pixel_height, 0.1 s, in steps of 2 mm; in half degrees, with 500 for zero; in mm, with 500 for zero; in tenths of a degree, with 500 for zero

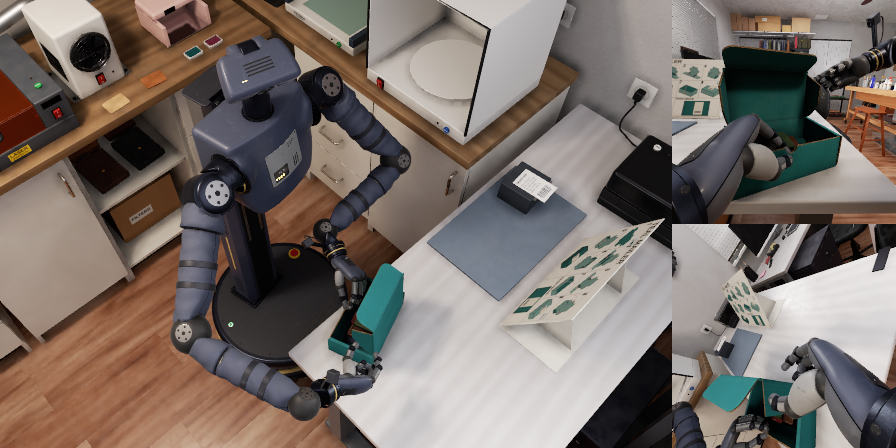R 51 1432 606, 22 26 94, 88 36 -31, 25, tips 15 19 125, 16 75 125, 6 43 74, -10 40 66, -22 40 59. L 8 1560 800, -7 64 -77, -80 43 43, 0, tips 15 -43 123, 16 -56 125, 3 -51 126, -13 -47 121, -27 -50 109. Base. Camera 2418, -1 82 57, 100 1 0

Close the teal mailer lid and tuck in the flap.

R365349496506501517501t500500500i499500500m500500499r500500500l500500500 L346304427501500500500t496473486i504519491m502516491r501503498l500500500
